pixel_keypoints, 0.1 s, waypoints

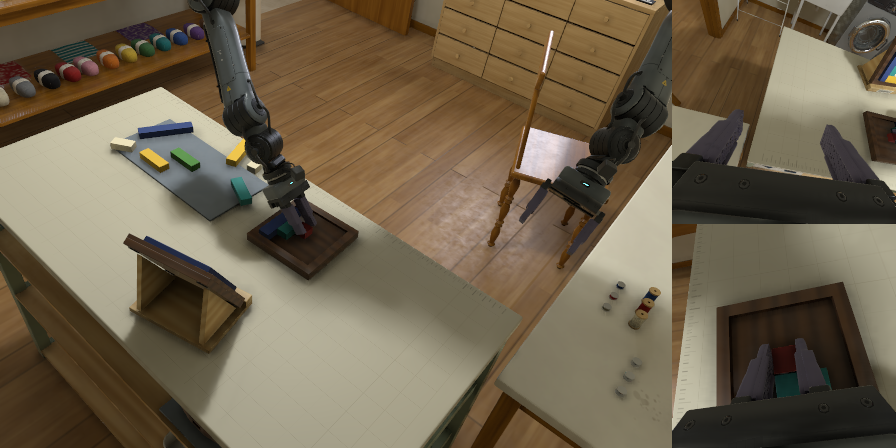R -73 3 1301, 43 86 28, -61 50 -61, 29. L 406 16 1054, -60 80 0, -76 -57 31, 94. Base. Camera 939, 10 -73 -68

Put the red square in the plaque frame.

R445434502476493504459510499 L748436500 B500500500
